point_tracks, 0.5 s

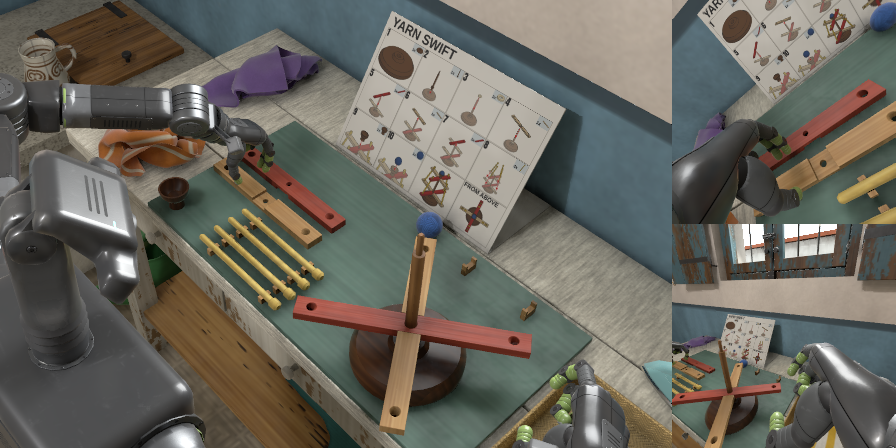R 226 206 903, -38 6 92, 59 -75 29, 33, tips 15 13 110, 15 80 110, 7 43 74, -10 40 66, -21 39 60. L -164 -102 1543, 0 69 73, -74 49 -47, 45, tips 15 -17 125, 24 -76 126, 6 -76 125, -10 -41 66, -21 -39 59. Base. Camera 1119, 0 -69 -72
0: (609.8, 423.6, 0.792)
1: (523.0, 424.7, 0.895)
2: (547.4, 386.0, 0.911)
3: (0.015, 0.013, 0.110)
4: (0.015, 0.080, 0.110)
5: (0.007, 0.043, 0.074)
6: (-0.010, 0.040, 0.066)
7: (-0.021, 0.039, 0.060)
10: (245.0, 121.4, 1.456)
11: (236.5, 177.7, 1.528)
12: (262.9, 162.4, 1.558)
13: (0.015, -0.017, 0.125)
14: (0.024, -0.076, 0.126)
15: (0.006, -0.076, 0.125)
16: (-0.010, -0.041, 0.066)
17: (-0.021, -0.039, 0.059)
base: (0.000, 0.000, 0.000)

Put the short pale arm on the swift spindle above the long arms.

0: (609.7, 423.5, 0.793)
1: (522.9, 424.7, 0.895)
2: (547.3, 385.9, 0.911)
4: (0.016, 0.081, 0.111)
5: (0.007, 0.044, 0.073)
10: (246.5, 132.1, 1.475)
11: (238.0, 187.1, 1.547)
12: (264.1, 172.0, 1.577)
13: (0.015, -0.016, 0.125)
15: (0.006, -0.077, 0.125)
